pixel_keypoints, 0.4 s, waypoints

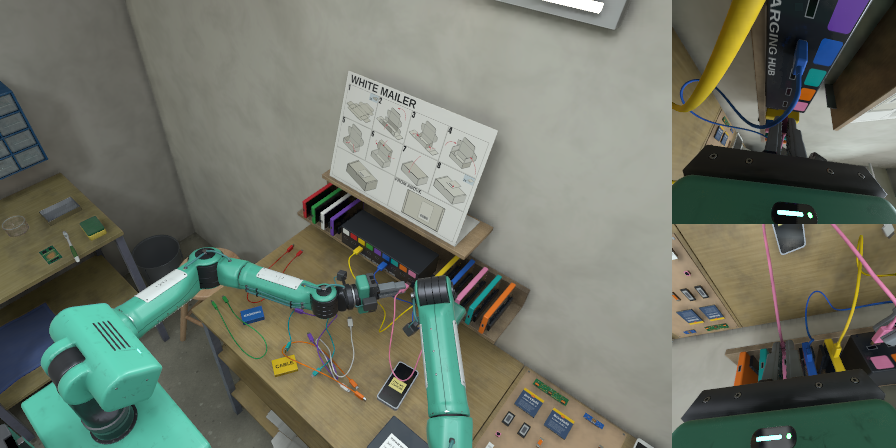R 278 233 1177, 32 40 86, -74 -46 49, 7. L 174 171 1250, 98 -15 14, -1 -72 -69, 8. Base. Camera 1256, -1 -72 -69

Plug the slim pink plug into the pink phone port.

R602617500611639501604632498 L522600508565585510565592506 B500500500
